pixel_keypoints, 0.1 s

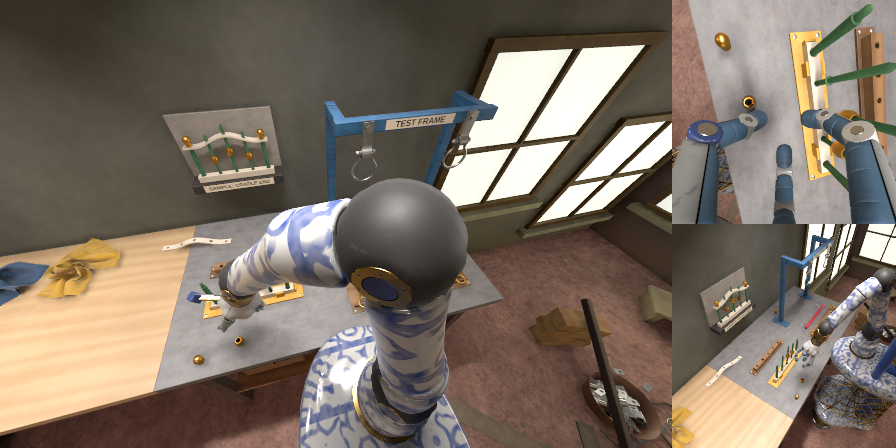R -259 228 598, -35 52 78, 40 -67 63, 40, tips 0 -28 147, 25 14 147, -24 14 147. Base. Camera 728, 0 -69 -72

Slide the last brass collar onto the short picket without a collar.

R401637521391671508407634518i500500500m500500500 B500500500
